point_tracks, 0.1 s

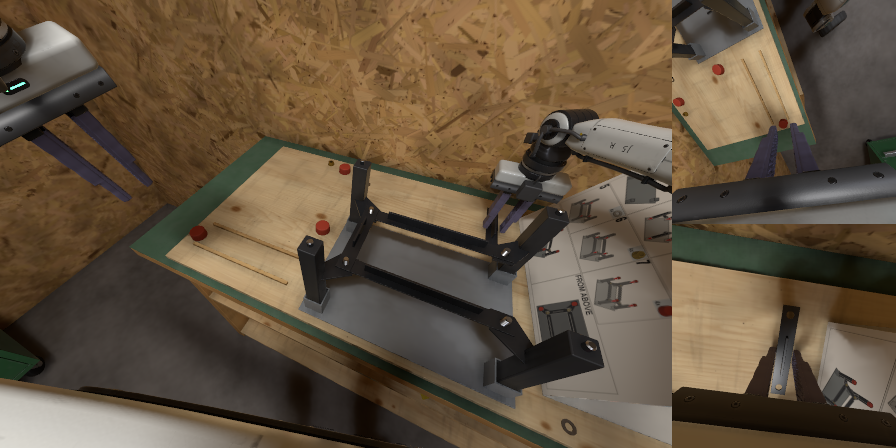R 408 1 626, 0 66 75, 91 31 -27, 28. L -289 -57 342, -3 46 89, -60 70 -38, 22. Base. Head 9 49. Camera 506, 0 -66 -75
0: (521.2, 187.6, 0.535)
1: (484.2, 220.7, 0.632)
2: (504.8, 226.5, 0.619)
10: (39.3, 106.9, 0.236)
11: (114.4, 192.3, 0.334)
12: (142.3, 173.1, 0.350)
base: (0.000, 0.000, 0.000)
head: (0.155, 0.853)

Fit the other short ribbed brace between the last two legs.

0: (519.7, 189.4, 0.539)
1: (483.3, 222.0, 0.636)
2: (503.8, 227.7, 0.623)
10: (39.2, 106.9, 0.236)
11: (114.3, 192.3, 0.334)
12: (142.2, 173.1, 0.350)
